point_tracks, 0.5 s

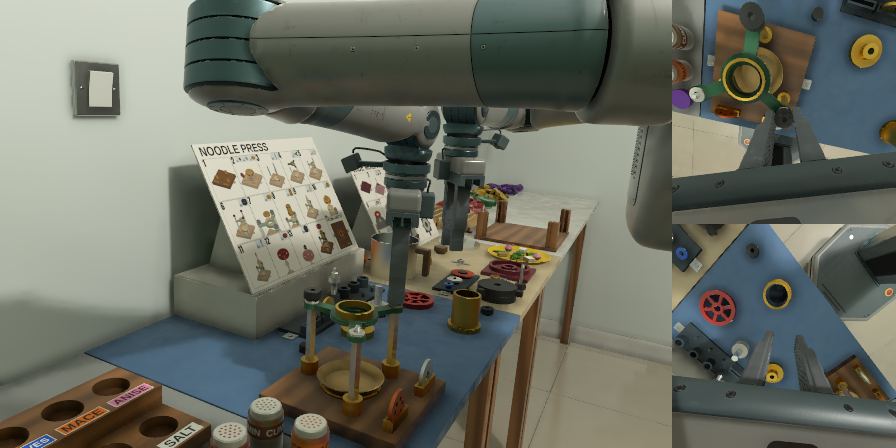R 224 34 1070, -5 97 22, 18 23 -96, 32. L 94 105 860, -5 97 22, 13 -21 97, 26. Base. Camera 449, 5 -97 -22
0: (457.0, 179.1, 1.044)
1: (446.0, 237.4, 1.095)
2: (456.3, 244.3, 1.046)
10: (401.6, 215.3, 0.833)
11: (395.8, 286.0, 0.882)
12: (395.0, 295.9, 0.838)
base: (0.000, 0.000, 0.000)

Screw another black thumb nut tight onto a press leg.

0: (456.8, 179.2, 1.044)
1: (445.8, 237.5, 1.096)
2: (456.1, 244.3, 1.046)
10: (401.6, 217.8, 0.834)
11: (401.8, 293.2, 0.862)
12: (389.2, 293.2, 0.859)
